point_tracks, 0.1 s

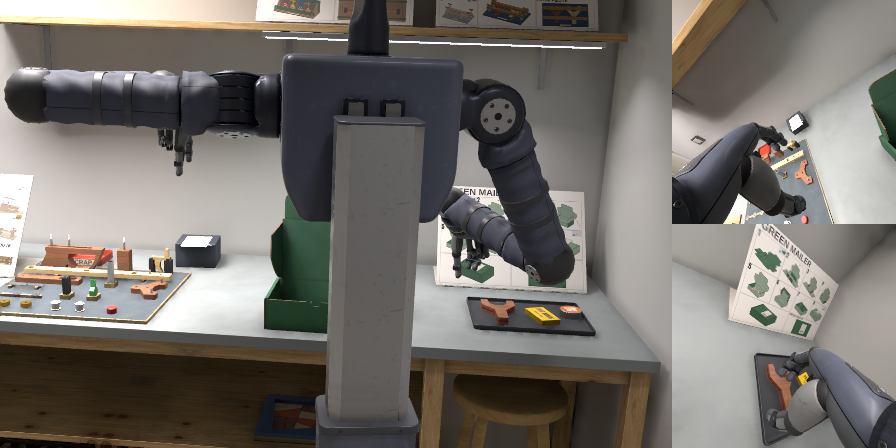R 319 110 1814, 2 95 30, 64 -24 73, 50, tips 15 15 125, 24 79 126, 6 79 125, -10 40 67, -21 39 60. L -350 -138 1666, -5 92 40, 4 40 -91, 76, tips 16 -1 124, 24 -92 125, 7 -92 125, -10 -41 66, -21 -39 60. Base. Camera 1504, 3 -97 -23
0: (466.1, 221.2, 1.778)
1: (457.0, 271.6, 1.788)
2: (471.4, 263.6, 1.839)
3: (0.015, 0.015, 0.125)
4: (0.024, 0.079, 0.126)
5: (0.006, 0.079, 0.125)
6: (-0.010, 0.040, 0.067)
7: (-0.021, 0.039, 0.060)
10: (178.9, 110.4, 1.618)
11: (177.7, 169.1, 1.622)
12: (184.0, 155.3, 1.710)
13: (0.016, -0.001, 0.124)
14: (0.024, -0.092, 0.125)
15: (0.007, -0.092, 0.125)
16: (-0.010, -0.041, 0.066)
17: (-0.021, -0.039, 0.060)
base: (0.000, 0.000, 0.000)

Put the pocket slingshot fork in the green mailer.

0: (477.4, 229.8, 1.792)
1: (465.8, 279.1, 1.806)
2: (485.2, 273.0, 1.845)
3: (0.015, 0.014, 0.125)
10: (178.9, 110.5, 1.618)
11: (177.7, 169.2, 1.623)
12: (184.0, 155.4, 1.710)
13: (0.016, -0.002, 0.124)
15: (0.006, -0.093, 0.125)
16: (-0.010, -0.040, 0.065)
